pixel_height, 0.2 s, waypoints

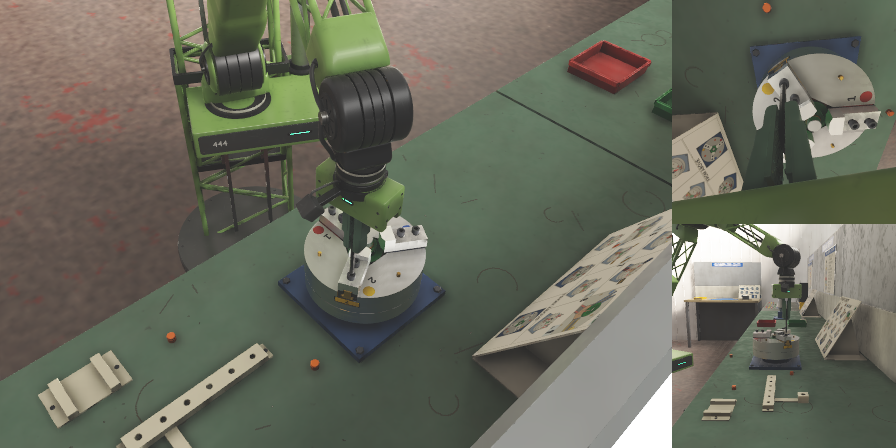R 43 641 572, 0 100 0, -78 0 62, 5. Base. Camera 838, 2 72 70, 100 -2 0

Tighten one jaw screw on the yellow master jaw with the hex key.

R353247197500459500495 B500500500
